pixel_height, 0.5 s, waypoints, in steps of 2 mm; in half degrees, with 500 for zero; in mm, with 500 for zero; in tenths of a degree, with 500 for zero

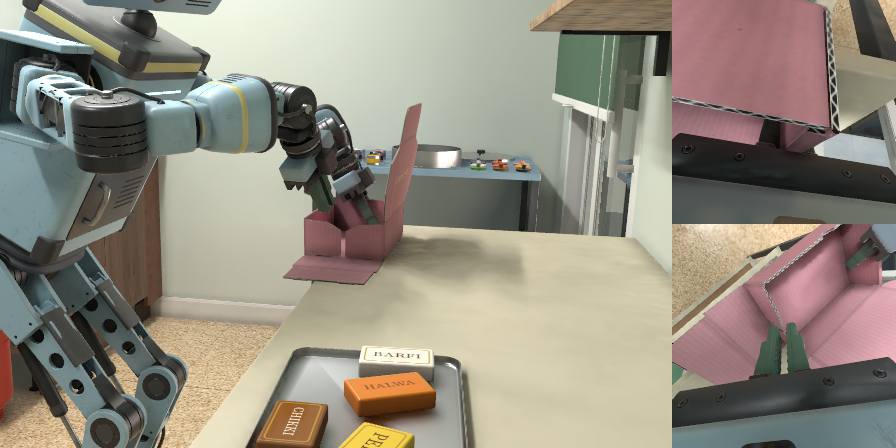R -15 239 1298, 29 84 45, 42 -54 73, 9. L 89 325 1528, 52 85 -12, 23 0 97, 9. Base. Camera 1168, 0 21 98, 100 -2 0

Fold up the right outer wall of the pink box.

R324203463500502499540 L375227416501499503493 B500500500
